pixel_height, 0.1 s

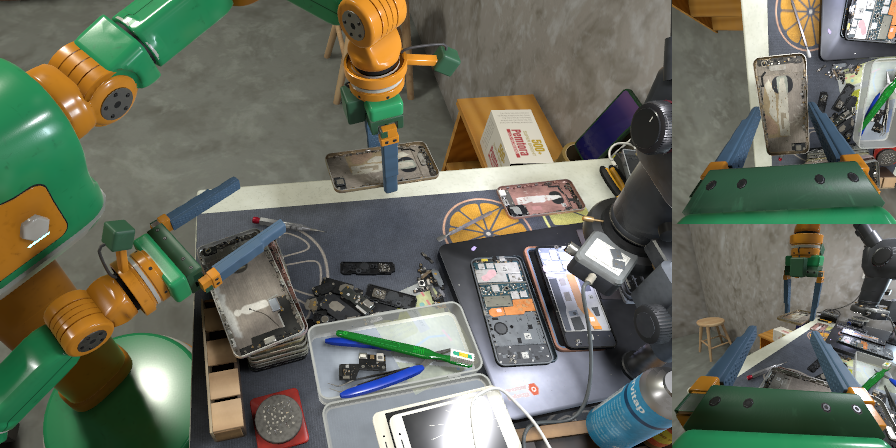R -85 505 399, 73 -2 68, 68 1 -73, 80. L 81 515 492, 15 99 4, 23 0 -97, 69. Camera 640, 3 80 60, 100 -4 0

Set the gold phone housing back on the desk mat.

R251207135 L390175096500511499494
